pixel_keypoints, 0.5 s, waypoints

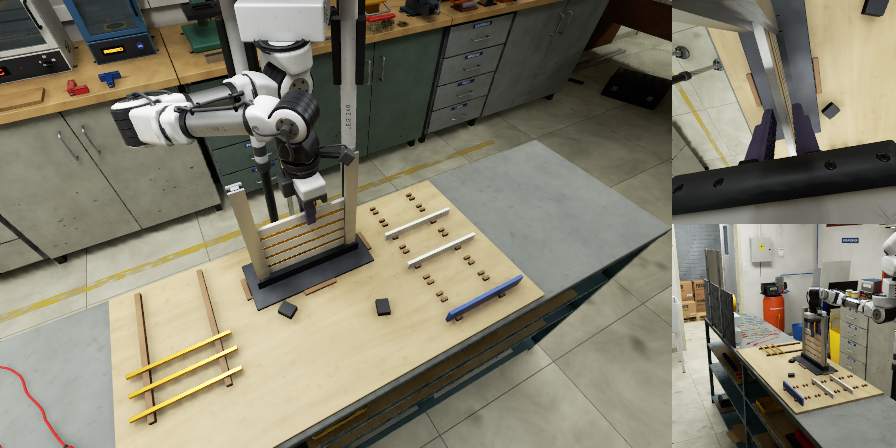R -59 -21 688, 2 66 75, 45 67 -59, 20. Base. Camera 695, -2 -66 -75

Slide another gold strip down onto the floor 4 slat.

R452389377456458396465478392 B500500500
